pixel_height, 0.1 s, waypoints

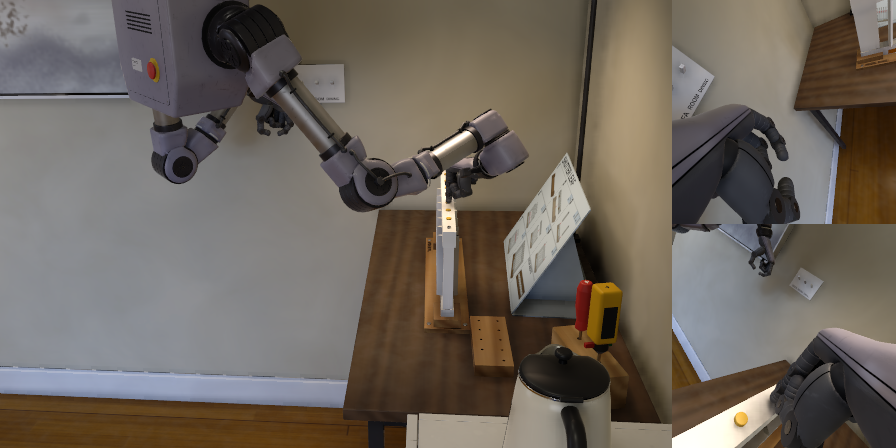R 246 605 1638, -20 94 29, -37 -34 86, 0, tips 21 44 80, 20 46 124, 5 44 74, -11 40 66, -27 37 60. L -192 547 2016, -13 99 -3, -80 -12 -58, 9, tips 15 -29 108, 22 -63 109, 5 -43 74, -11 -40 66, -27 -37 60. Base. Camera 853, -1 37 93, 100 3 0

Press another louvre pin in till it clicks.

R452196262500500499500t500500500i500501501m500501501r500500500l500500500 L272135306500499500501t500500500i500500500m500500499r500500499l500500499 B500500500
